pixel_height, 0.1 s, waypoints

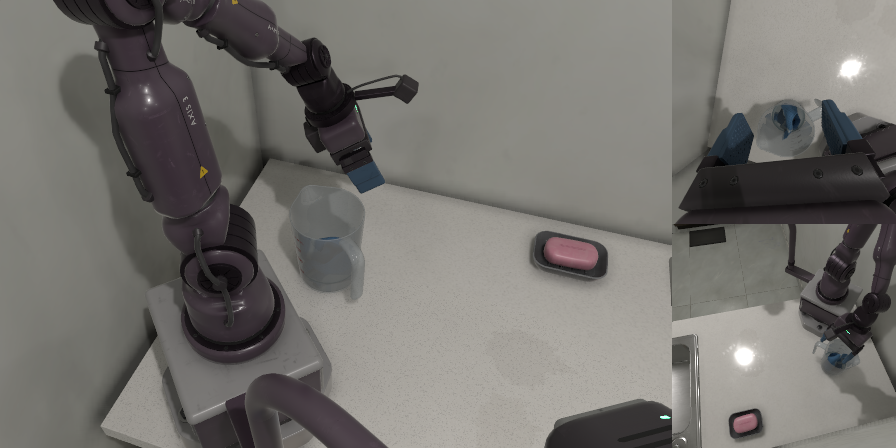R 34 555 655, 41 91 6, 15 0 -99, 81. Camera 813, -1 72 69, 100 1 0

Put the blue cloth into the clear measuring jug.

R399124323504505473513
